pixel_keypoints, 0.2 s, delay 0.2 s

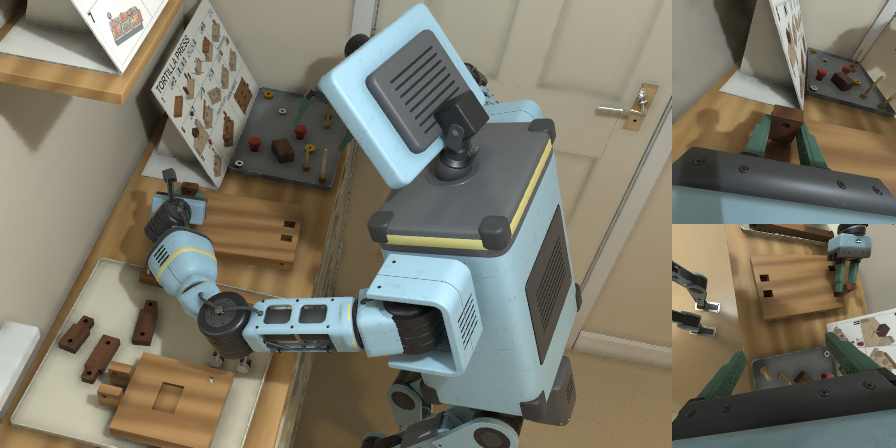R -38 -203 1884, -49 82 31, -87 -42 -26, 110. L -333 -66 1880, 5 -33 94, 99 15 0, 35. Base. Camera 1380, 10 -70 -71

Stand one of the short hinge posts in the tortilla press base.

R508297500507384500457346500 L347481501370459501352453502 B500500500
